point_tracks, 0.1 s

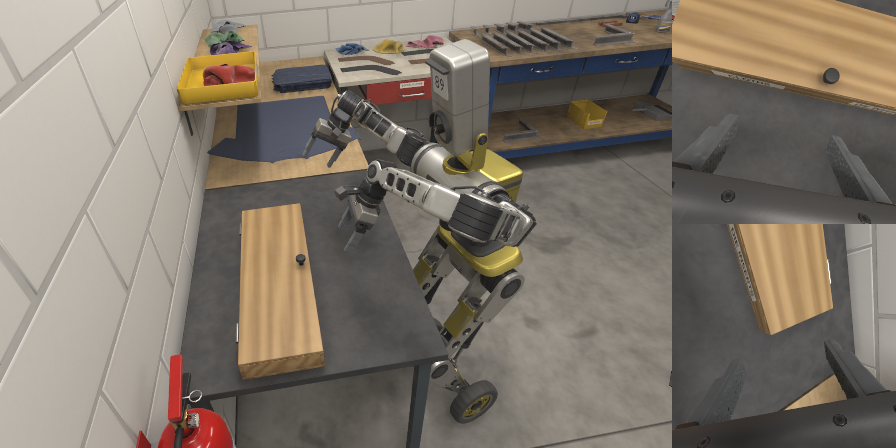R -58 -215 1418, -48 73 48, -86 -31 -40, 80. L 27 33 1166, -41 75 51, -15 -61 78, 90. Base. Camera 1793, -5 -78 -62
0: (334.8, 126.7, 1.361)
1: (330.4, 163.0, 1.438)
2: (303.5, 151.8, 1.398)
10: (365.1, 200.4, 1.105)
11: (341.9, 222.7, 1.209)
12: (348.6, 248.4, 1.124)
base: (0.000, 0.000, 0.000)

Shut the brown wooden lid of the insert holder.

done
